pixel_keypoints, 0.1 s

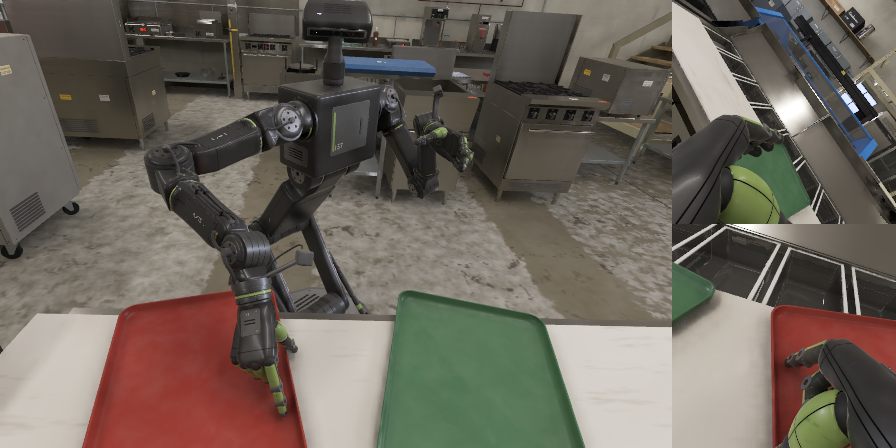R -84 256 622, 32 81 48, -9 53 -84, 70, tips 15 -12 123, 21 106 124, 6 40 64, -10 37 58, -21 38 55. L 250 -179 882, -53 44 -73, -85 -36 39, 96, tips 15 12 123, 21 -106 124, 4 -106 125, -13 -107 122, -28 -104 102. Camera 578, 5 -85 -52

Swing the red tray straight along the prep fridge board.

R415657496448692502445758510t500500500i500500500m500500500r500500500l501500500 L618367500580377500627397500
